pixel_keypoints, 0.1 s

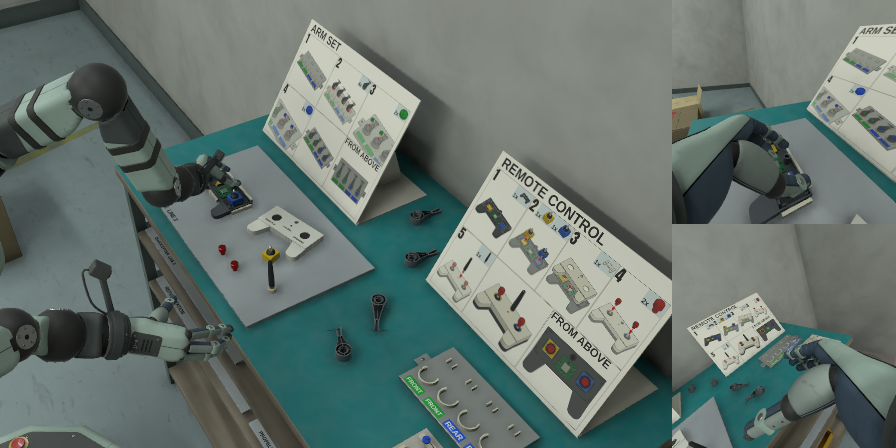R -198 133 1113, 42 -23 88, 85 44 -29, 81, tips 13 -10 103, 18 89 104, 3 90 105, -11 90 102. L -223 -103 1633, 68 22 70, 49 58 -65, 26, tips 13 -13 104, 12 -66 105, 6 -37 62, -8 -34 55. Base. Camera 1099, 0 -75 -66

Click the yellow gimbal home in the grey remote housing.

R310682500336612500391660500 L350393485401434479396417478t499501500m500500500r500500499 B500500500
